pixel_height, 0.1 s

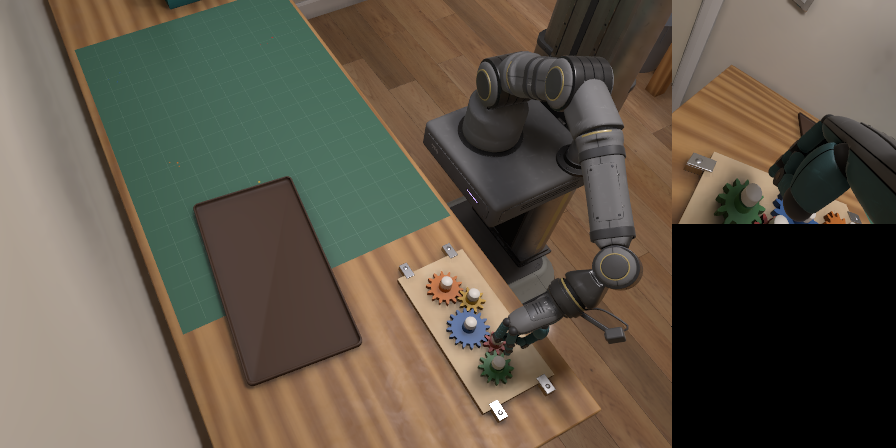R 276 916 361, -21 95 -23, -96 -24 -12, 0, tips 18 37 68, 14 40 105, 5 36 63. Base. Camera 1010, -1 83 56, 100 1 0

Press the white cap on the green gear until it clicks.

R512338126481497491500t500500500i499500500m501500500 B500500500
